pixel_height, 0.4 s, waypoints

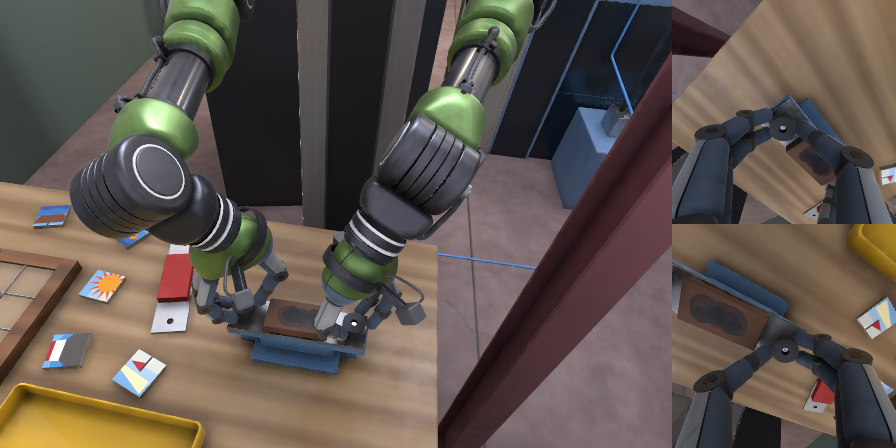R -102 479 305, 0 100 0, -91 0 -41, 24, tips 0 -21 144, 12 21 147, -12 20 147. L 40 481 278, 1 100 1, -81 1 -59, 24, tips 0 21 145, 12 -21 146, -12 -20 146. Base. Camera 558, 3 73 68, 100 -4 0

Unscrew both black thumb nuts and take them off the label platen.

R243301080500611500504t500498500i500502500m500503500 L353320080500611501503t500501500i500498500m500498500 B500500500
